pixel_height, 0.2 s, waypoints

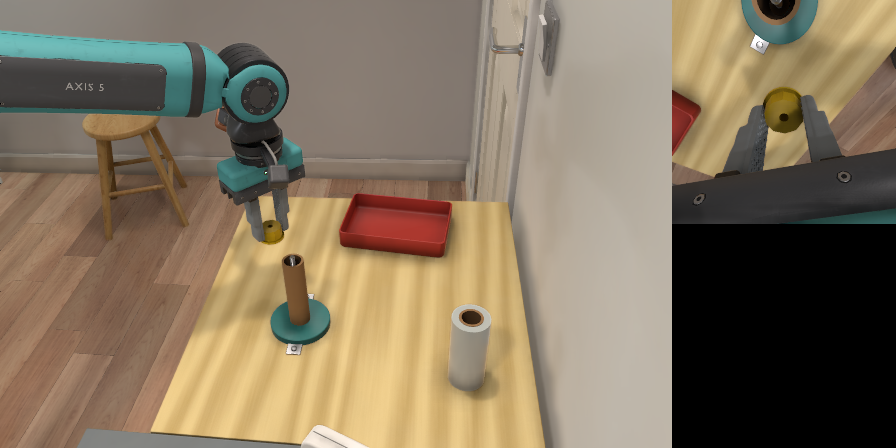R -130 541 736, 0 100 0, -81 0 -59, 31. Camera 669, -4 59 80, 100 6 0

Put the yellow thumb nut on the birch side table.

R264233093501540500489
